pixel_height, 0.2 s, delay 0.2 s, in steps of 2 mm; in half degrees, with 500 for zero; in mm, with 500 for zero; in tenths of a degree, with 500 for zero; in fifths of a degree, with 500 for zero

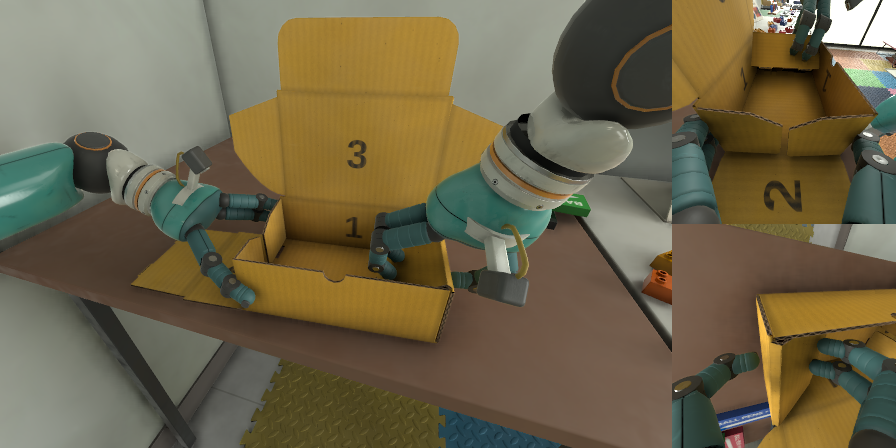R 95 223 230, -22 93 31, -96 -26 10, 53, tips 0 -33 129, 12 40 132, -12 33 131. L -82 232 287, 89 42 -19, -21 0 -98, 126, tips 0 78 143, 12 -77 144, -12 -75 144. Base. Head 13 34. Camera 1048, 0 56 83, 100 0 0

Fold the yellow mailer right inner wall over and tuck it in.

R415285404496507475495t500500500i500490499m500499500 L272249408500500500497t500483506i500512505m500517505 B500500500
